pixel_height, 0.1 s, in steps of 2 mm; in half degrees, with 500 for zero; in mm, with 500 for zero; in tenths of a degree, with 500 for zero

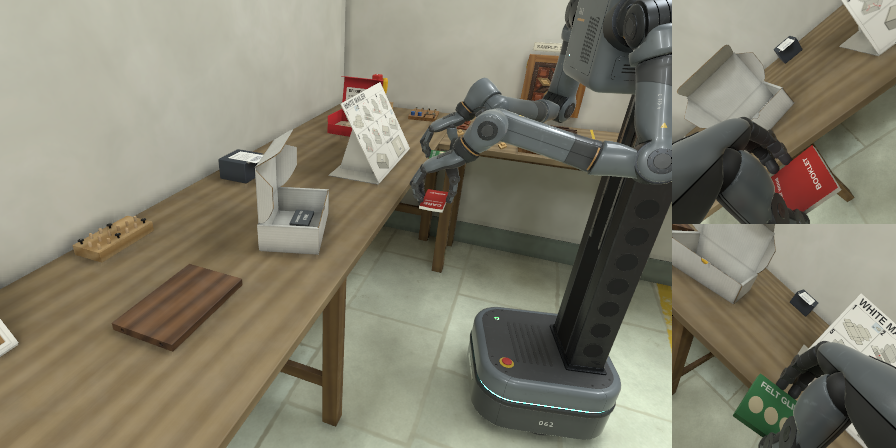R 331 468 1359, -3 100 -1, -97 -3 25, 51, tips 17 9 124, 26 77 125, 6 77 124, -15 76 121. L 260 472 1045, 0 100 0, 93 0 -36, 53, tips 17 -9 123, 26 -79 125, 6 -79 124, -15 -75 121. Base. Camera 1395, 1 47 88, 100 -2 0

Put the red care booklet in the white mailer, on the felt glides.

R437152464500500500485t501506500i500497500m500499500r499499500 L433194462500500500492t500494500i500503500m500502500r500500500 B499500571
